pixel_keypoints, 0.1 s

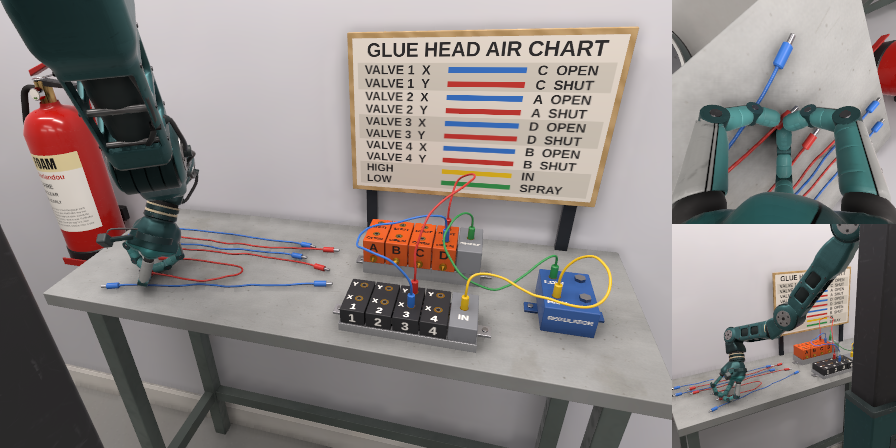R -389 100 945, -39 69 61, -6 -68 73, 8, tips 0 -14 136, 7 4 132, -13 7 136. Base. Camera 534, -5 -87 -48

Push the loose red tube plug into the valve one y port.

R320509483310569496313557488t500503498i500500500m505497497 B500500500
